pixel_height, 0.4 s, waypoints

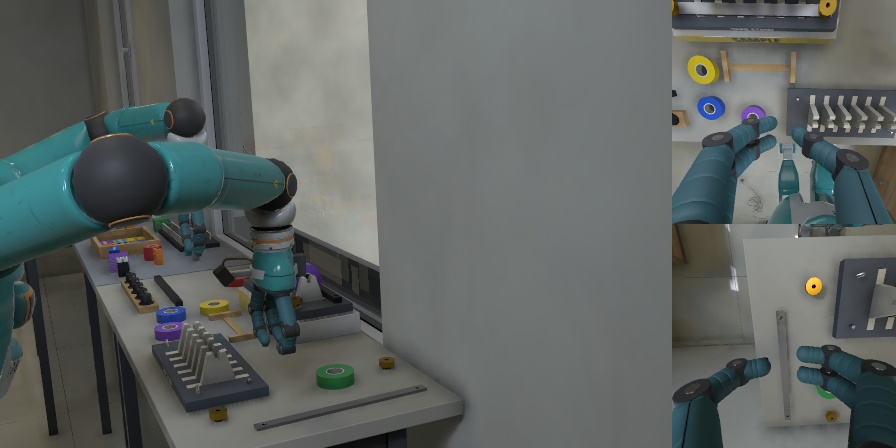R -104 376 1076, -2 100 2, -40 -3 92, 25, tips 0 -22 130, 12 20 130, -12 20 130. L -276 296 1445, 0 100 1, 35 1 -94, 15, tips 0 17 146, 12 -16 147, -12 -16 147. Base. Camera 487, -1 18 98, 100 6 0

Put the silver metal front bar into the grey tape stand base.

R302377062501499499500t500500500i500499500m500499500 L195243193500500500501t500500500i500500500m500501500 B500500500
